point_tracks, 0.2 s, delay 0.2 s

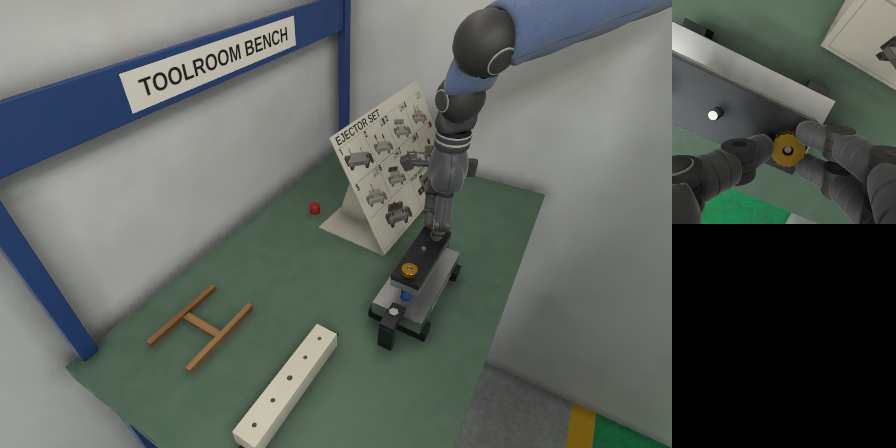R 203 3 807, 1 78 62, 16 -62 77, 18, tips 0 -20 176, 15 19 177, -15 21 177. Base. Camera 655, -1 -78 -63
0: (445.2, 173.3, 0.732)
1: (436.1, 230.5, 0.792)
2: (435.6, 218.9, 0.821)
3: (0.000, -0.020, 0.176)
4: (0.015, 0.019, 0.177)
5: (-0.015, 0.021, 0.177)
base: (0.000, 0.000, 0.000)

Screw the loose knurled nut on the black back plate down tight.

0: (443.7, 172.2, 0.734)
1: (431.1, 225.4, 0.804)
2: (438.3, 221.4, 0.814)
3: (0.000, -0.002, 0.169)
4: (0.015, 0.006, 0.173)
5: (-0.015, 0.008, 0.173)
